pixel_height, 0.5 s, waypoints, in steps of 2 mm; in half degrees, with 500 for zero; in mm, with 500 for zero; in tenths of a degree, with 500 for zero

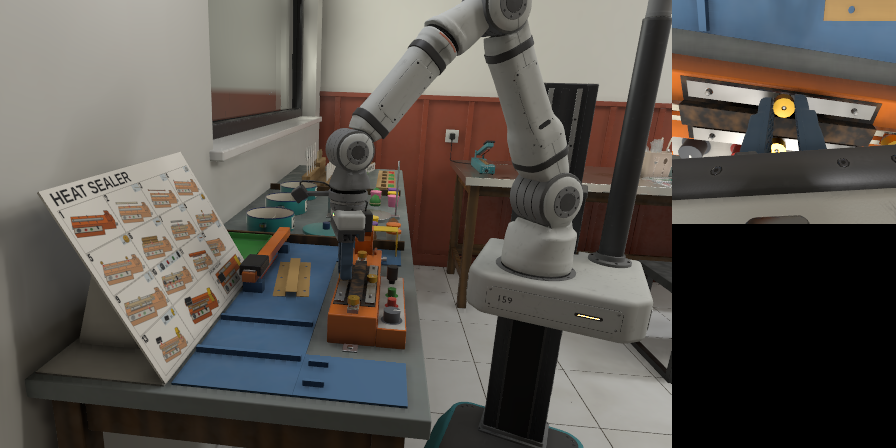R 27 323 837, 0 100 0, -12 0 99, 19. Base. Camera 1201, 1 27 96, 100 -3 0

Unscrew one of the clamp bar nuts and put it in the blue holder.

R343269439500558500515 B500500500
